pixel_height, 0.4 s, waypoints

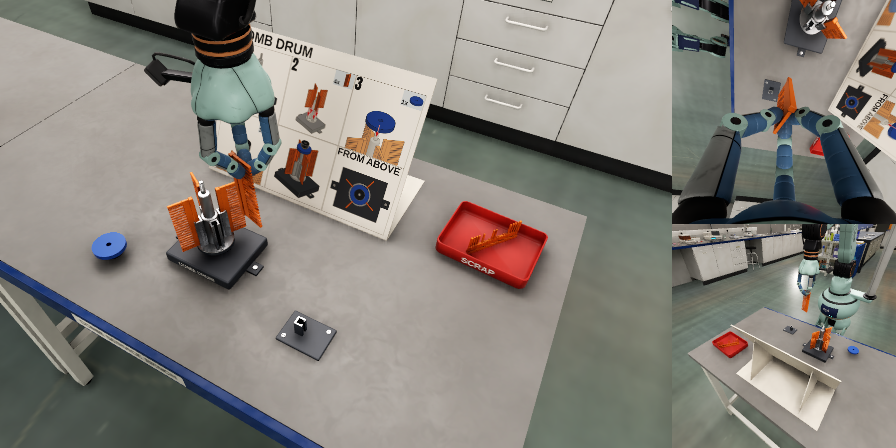R -111 407 479, 1 100 0, 71 0 70, 0, tips 0 -10 146, 5 4 145, -5 4 145. Base. Camera 704, 1 73 68, 100 -1 0

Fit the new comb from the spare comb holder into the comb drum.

R202144281501526500515t500519488i478486483m522486482
